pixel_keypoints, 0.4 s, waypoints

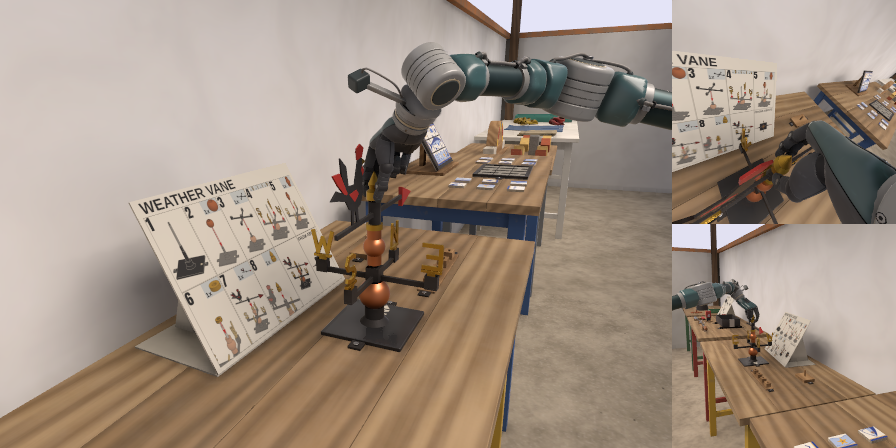R 67 -56 812, -19 95 25, -18 -28 94, 20, tips 13 29 124, 24 63 125, 6 65 125, -10 41 57, -21 40 52. Base. Camera 429, -2 -96 -28

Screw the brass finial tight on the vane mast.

R553344501541453496534445501t500499500i500501500m500501500r500500500l500500500 B501499500
